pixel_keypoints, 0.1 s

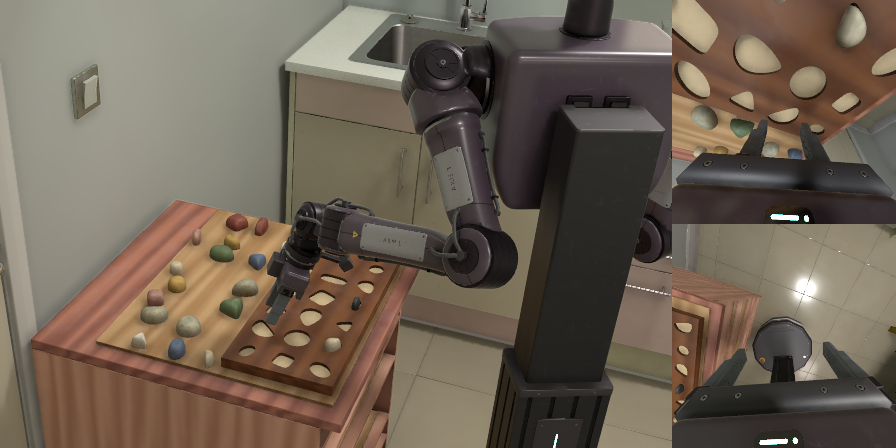R 379 -58 1976, -5 86 51, 99 0 11, 110. L -120 161 1756, -42 79 44, 6 51 -86, 46. Base. Camera 1915, 5 -86 -51

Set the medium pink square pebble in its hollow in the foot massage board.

R684382500 L443548502416633507423603506 B500500500
